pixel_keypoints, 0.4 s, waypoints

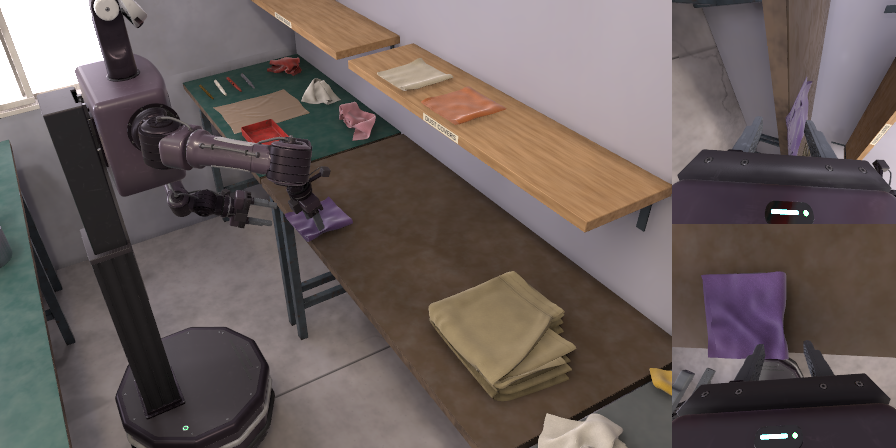R -64 -11 1884, 27 63 73, 55 52 -65, 55. L -208 -31 2028, 95 16 26, 28 -79 -54, 59. Base. Camera 1176, -7 -80 -59

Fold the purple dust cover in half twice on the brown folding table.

R458452494465480496480498497 L397475500 B500500500
